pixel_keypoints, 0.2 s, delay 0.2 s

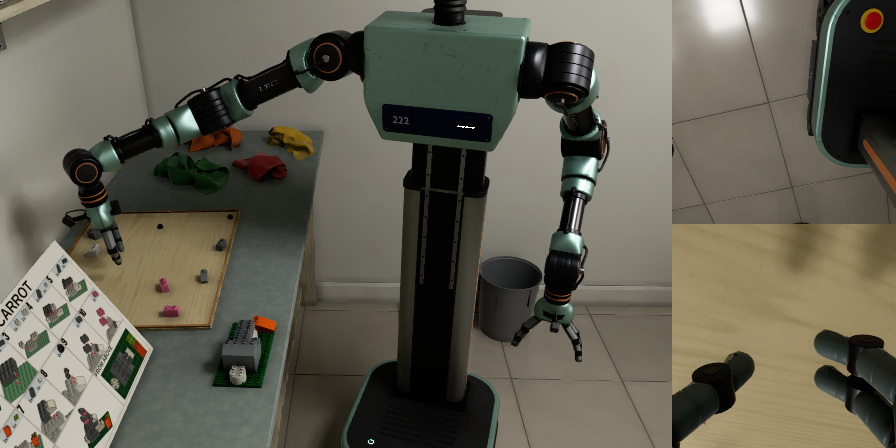R -526 69 1551, 13 82 55, -36 -48 80, 34, tips 0 -26 145, 12 25 147, -12 26 147. L 517 302 1588, 1 87 49, -95 -15 29, 126, tips 0 75 145, 12 -74 147, -12 -74 147. Base. Camera 1681, -2 -87 -49

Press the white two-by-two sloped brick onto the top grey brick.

R261482505280553502278534506t500500500i500500500m500500500 L713621501676671501738688500 B489408470
